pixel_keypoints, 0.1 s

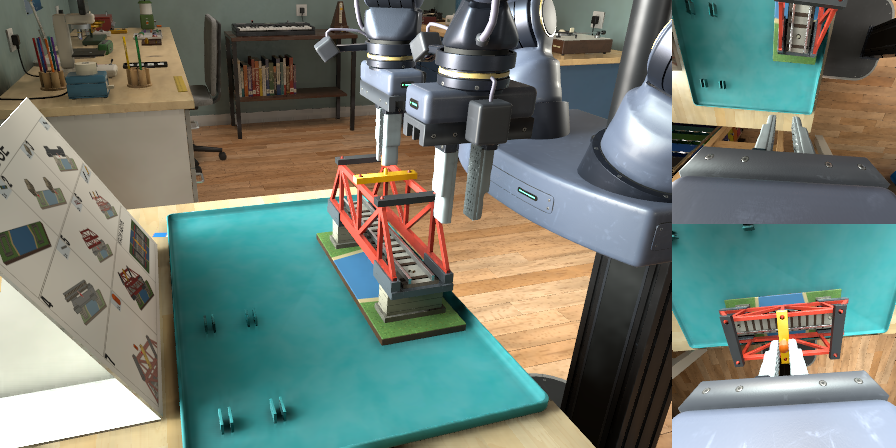R 71 -98 783, -1 91 42, -29 -41 87, 13. L 122 -17 559, -1 91 42, 96 -11 27, 22. Base. Camera 444, 1 -91 -42

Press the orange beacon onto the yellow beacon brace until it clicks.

R554265502553400509547393495 L634293500 B500500500
